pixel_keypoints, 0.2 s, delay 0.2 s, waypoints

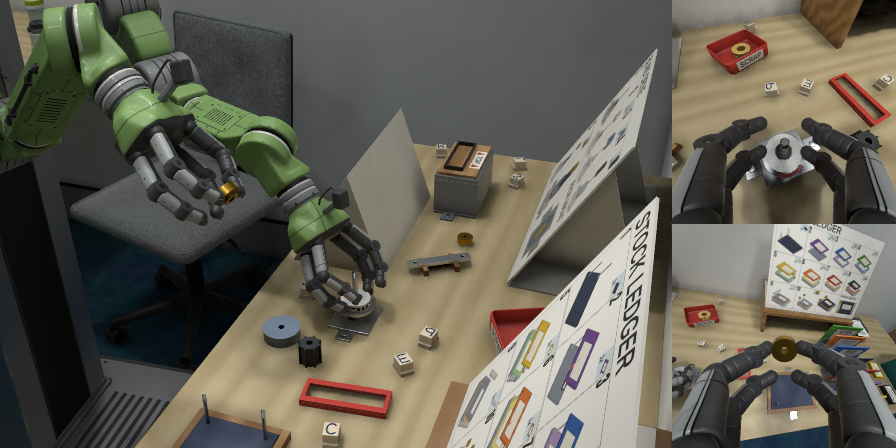R -134 -26 890, 66 74 -15, -44 21 -88, 23, tips 19 -18 147, 18 20 147, -18 15 145, -18 -16 145. L 34 98 1173, 54 84 -8, -69 39 -61, 37, tips 18 26 146, 18 -27 147, -18 -27 146, -18 27 147. Base. Camera 741, -3 -86 -51

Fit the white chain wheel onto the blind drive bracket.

R313346500387460493372467508t500506498i500493498m500497499r500503499 L478497499504617495539582506t500510500i500490500m500497498r500503498 B500500500
